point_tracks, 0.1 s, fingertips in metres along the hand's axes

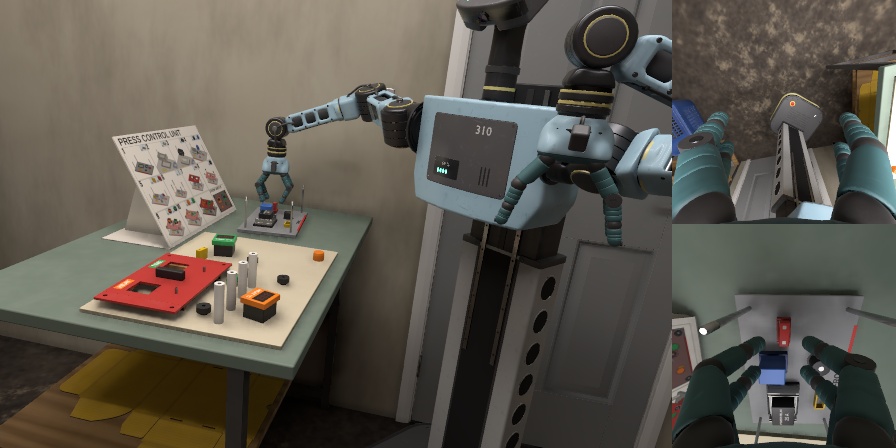R -198 -85 1541, -9 96 28, 99 10 -3, 37, tips 19 -27 131, 19 27 131, -19 26 131, -19 -35 132. L 285 -3 620, -9 95 28, -90 -20 38, 112, tips 19 66 131, 19 -66 131, -19 -66 131, -19 66 131. Base. Camera 1237, 9 -96 -28
0: (275.5, 159.3, 1.507)
1: (264.5, 195.5, 1.542)
2: (282.2, 197.3, 1.540)
3 thumb: (0.019, -0.027, 0.131)
4 index: (0.019, 0.027, 0.131)
5 middle: (-0.019, 0.026, 0.131)
6 ring: (-0.019, -0.035, 0.132)
10: (577.8, 126.4, 0.586)
11: (503.2, 210.8, 0.646)
12: (613.4, 231.0, 0.595)
13 thumb: (0.019, 0.066, 0.131)
14 index: (0.019, -0.066, 0.131)
15 middle: (-0.019, -0.066, 0.131)
16 ring: (-0.019, 0.066, 0.131)
base: (0.000, 0.000, 0.000)

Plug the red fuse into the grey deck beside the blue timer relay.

0: (276.7, 157.9, 1.509)
1: (264.8, 194.3, 1.537)
2: (283.1, 195.7, 1.546)
4 index: (0.019, 0.028, 0.131)
5 middle: (-0.019, 0.027, 0.131)
6 ring: (-0.019, -0.033, 0.132)
10: (577.9, 126.7, 0.586)
11: (503.2, 211.1, 0.645)
12: (613.4, 231.4, 0.595)
base: (0.000, 0.000, -0.001)
